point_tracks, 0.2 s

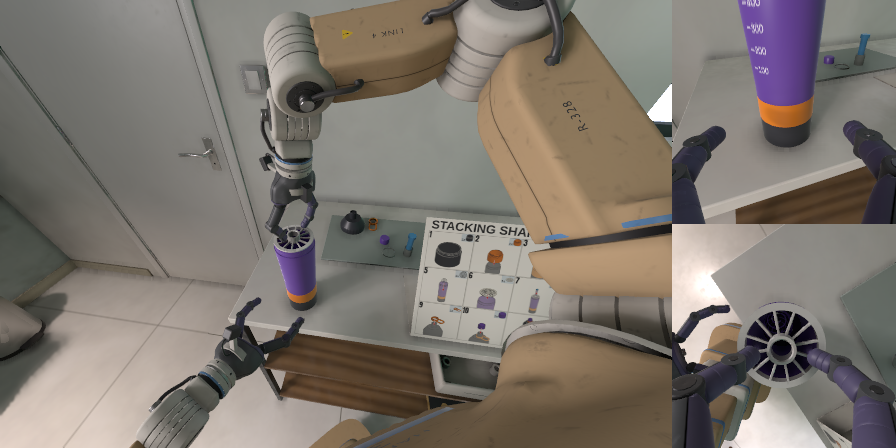R -90 10 481, -13 69 71, 67 -47 58, 41, tips 0 -29 146, 0 28 147. L -139 206 522, 40 -37 84, 91 26 -32, 103, tips 0 60 147, 0 -60 147. Base. Head -33 39. Camera 576, 0 -78 -63
0: (293.1, 181.9, 0.396)
1: (281.8, 234.8, 0.464)
2: (303.9, 221.2, 0.499)
3: (0.000, -0.029, 0.146)
4: (0.000, 0.028, 0.147)
10: (235.5, 356.0, 0.422)
11: (298.1, 322.3, 0.502)
12: (254.5, 301.5, 0.542)
13: (0.000, 0.060, 0.147)
14: (0.000, -0.060, 0.147)
base: (0.000, 0.000, 0.000)
head: (-0.568, 0.679)

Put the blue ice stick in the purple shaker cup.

0: (301.9, 171.0, 0.391)
1: (288.6, 225.5, 0.460)
2: (311.4, 213.5, 0.493)
3: (0.000, -0.030, 0.146)
10: (235.5, 356.1, 0.422)
11: (298.2, 322.3, 0.502)
12: (254.5, 301.5, 0.542)
